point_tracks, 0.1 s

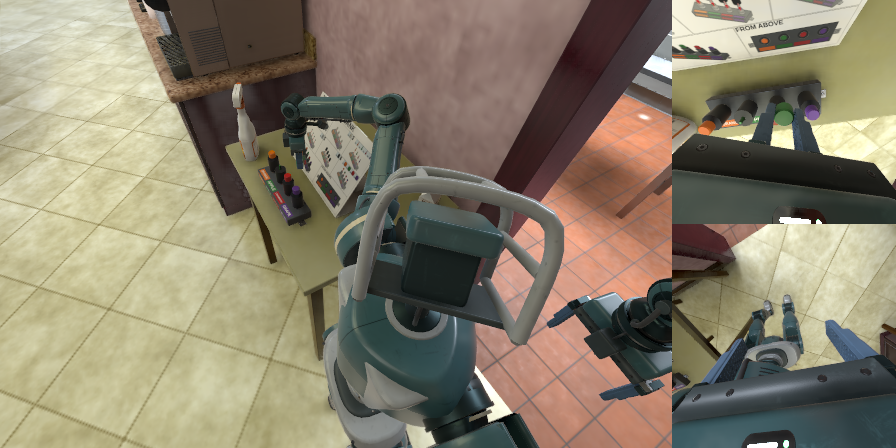R 412 221 529, -2 62 78, 30 75 -59, 110. L -125 -213 1086, -1 63 78, 12 77 -63, 25. Base. Camera 907, 1 -62 -78
0: (635.1, 328.8, 0.435)
1: (552.9, 318.7, 0.567)
2: (612.3, 396.2, 0.490)
10: (295.5, 131.5, 0.993)
11: (299.1, 165.5, 1.073)
12: (298.5, 157.2, 1.100)
base: (0.000, 0.000, 0.000)

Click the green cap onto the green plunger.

0: (635.0, 328.8, 0.435)
1: (552.8, 318.8, 0.567)
2: (612.2, 396.3, 0.490)
10: (283.3, 126.3, 1.013)
11: (287.6, 159.4, 1.095)
12: (287.4, 152.3, 1.119)
